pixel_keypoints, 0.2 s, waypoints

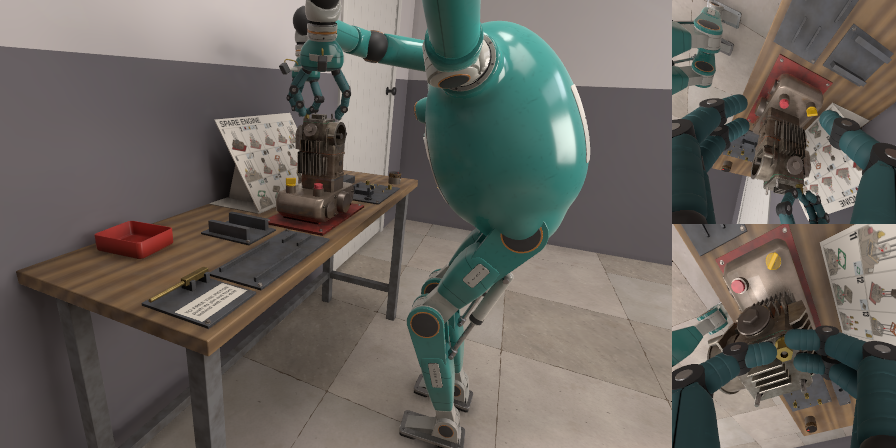R -84 -305 1124, -4 94 33, -71 -26 65, 9, tips 0 -14 129, 12 9 128, -12 15 131. L -34 -252 897, -4 82 57, -100 -4 -2, 63, tips 0 41 145, 12 -39 147, -12 -39 147. Base. Camera 1063, 4 -94 -33

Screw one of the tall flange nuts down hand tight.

R470266498476335503463335494t500500500i500504502m500499500 L485243500464327500504331500t500500500i500499500m500500500 B500500500
